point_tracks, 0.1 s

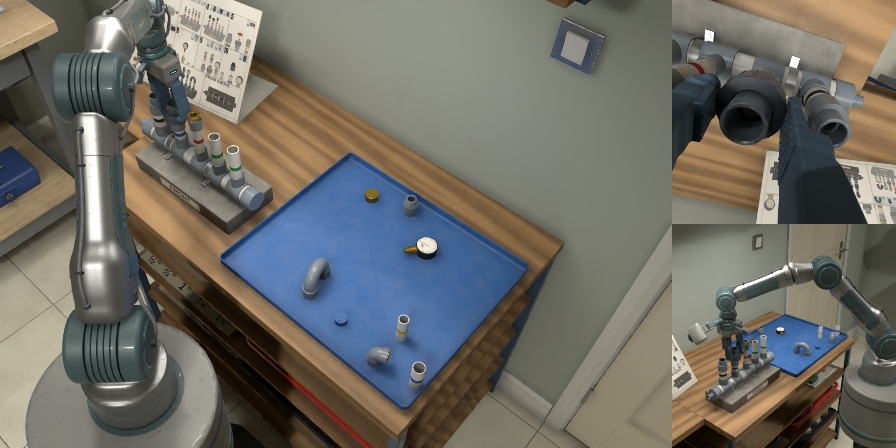R -387 -271 1510, 0 64 77, -75 -51 43, 54. Base. Camera 1209, 1 -63 -78
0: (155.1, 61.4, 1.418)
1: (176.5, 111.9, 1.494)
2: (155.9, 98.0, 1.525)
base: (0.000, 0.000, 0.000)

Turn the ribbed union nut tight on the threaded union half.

0: (161.4, 64.5, 1.430)
1: (175.6, 115.5, 1.504)
2: (167.3, 98.6, 1.541)
